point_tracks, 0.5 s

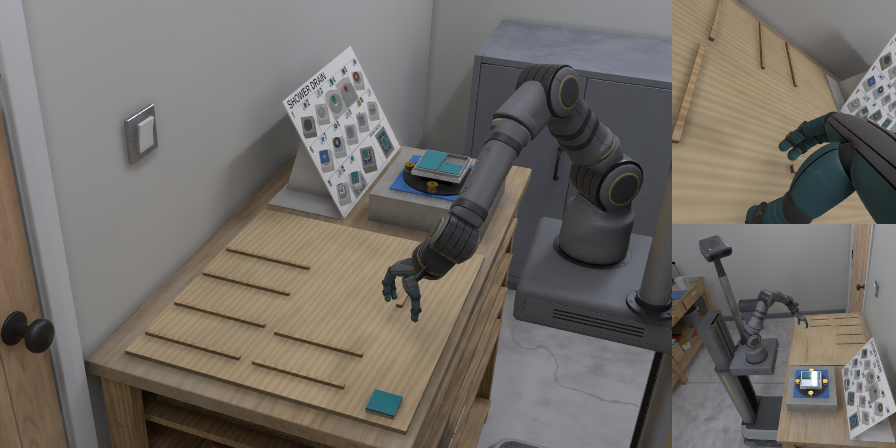R 117 144 1475, -1 87 50, -53 -43 73, 60, tips 12 3 104, 18 76 105, 3 75 105. Base. Camera 947, 2 -86 -50
0: (404.7, 246.6, 1.416)
1: (414.5, 315.9, 1.446)
2: (388.1, 293.5, 1.504)
3: (0.012, 0.003, 0.104)
4: (0.018, 0.076, 0.105)
5: (0.003, 0.075, 0.105)
base: (0.000, 0.000, 0.000)

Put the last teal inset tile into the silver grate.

0: (396.7, 286.9, 1.335)
1: (412.8, 355.2, 1.376)
2: (371.9, 337.1, 1.415)
3: (0.012, 0.002, 0.104)
5: (0.003, 0.076, 0.105)
